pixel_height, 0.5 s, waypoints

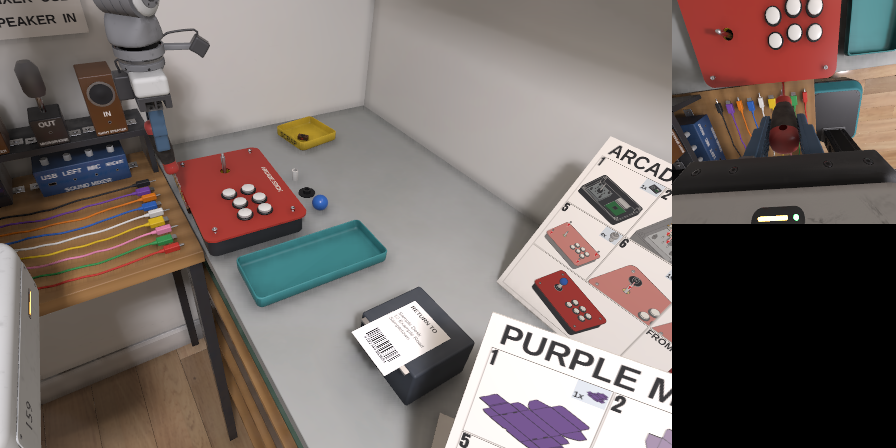R -276 351 635, 0 100 1, 48 1 -88, 32. Base. Camera 554, 4 63 77, 100 -6 0

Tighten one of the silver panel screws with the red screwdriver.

R171134205500500499497 B500500500
